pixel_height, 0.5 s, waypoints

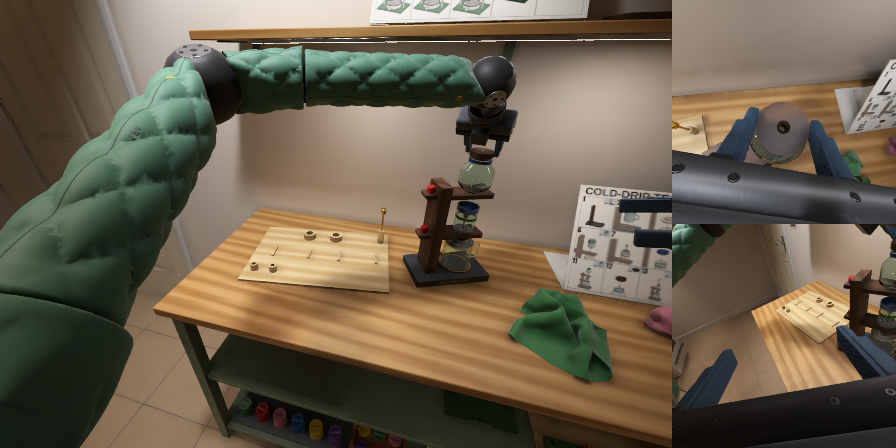R 405 201 339, -80 28 52, 56 7 82, 110. L 359 216 711, 37 75 54, 82 1 -58, 55. Camera 601, 0 52 86, 100 1 0

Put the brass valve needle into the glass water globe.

R637219400500500500500 L482146392500500500517
